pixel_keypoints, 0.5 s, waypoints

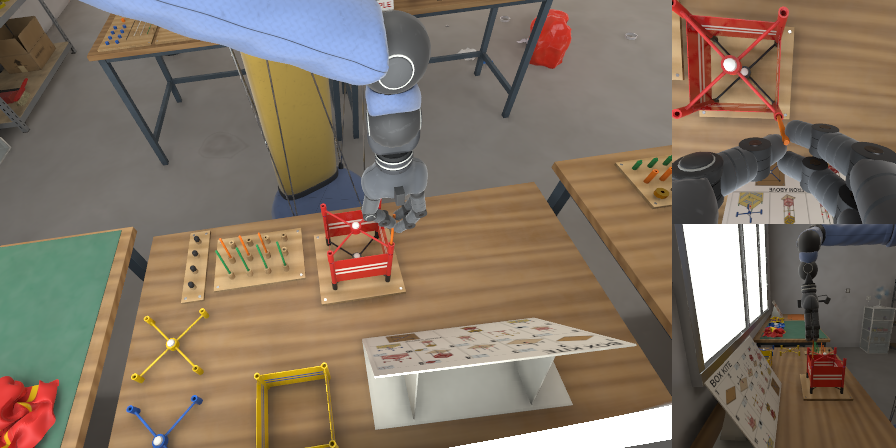R 118 -8 723, 14 52 84, 98 -19 -5, 0, tips 0 -9 176, 15 10 178, -15 5 177. Base. Camera 869, -7 -60 -80

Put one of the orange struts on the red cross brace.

R557439506551495505563491505t500503499i500495498m500499500 B500500500
